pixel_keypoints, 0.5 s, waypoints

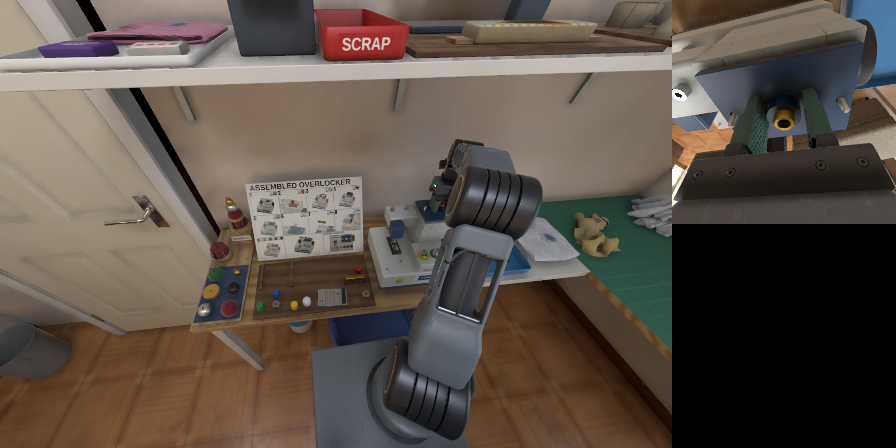R 348 -61 743, 0 68 74, 99 -8 7, 38. Base. Camera 749, 0 -68 -73

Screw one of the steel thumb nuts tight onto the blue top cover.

R620416473596465476615462477 B500500500
